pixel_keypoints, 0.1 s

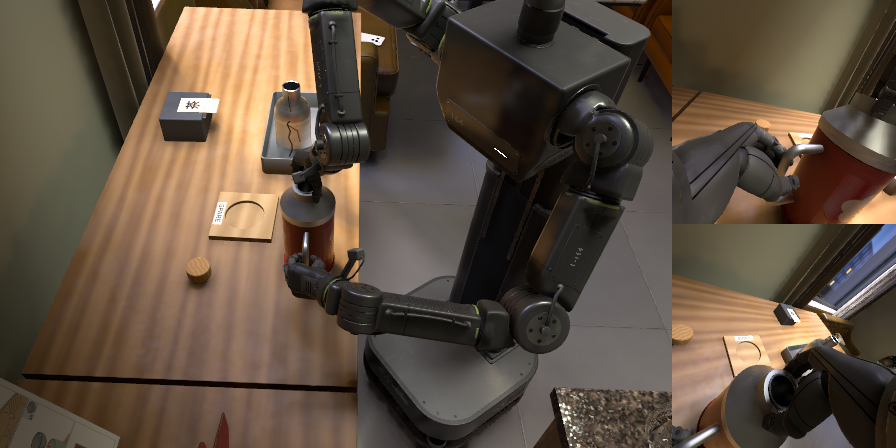R -52 -67 1066, -2 67 74, -50 -65 58, 50, tips 12 11 104, 18 74 105, 3 73 105, -11 67 102, -23 68 91. L -56 68 1087, 1 -31 95, 100 3 0, 12, tips 13 -27 104, 18 -52 105, 3 -52 105, -11 -52 102, -23 -54 91. Base. Camera 964, 2 -67 -74

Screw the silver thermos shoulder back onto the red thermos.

R470372499483463500460429499t500499500i500502500m500502500r500503500l500503500 L466589500479551500460551500t500500500i500500500m500500500r500500500l499501500 B500500500
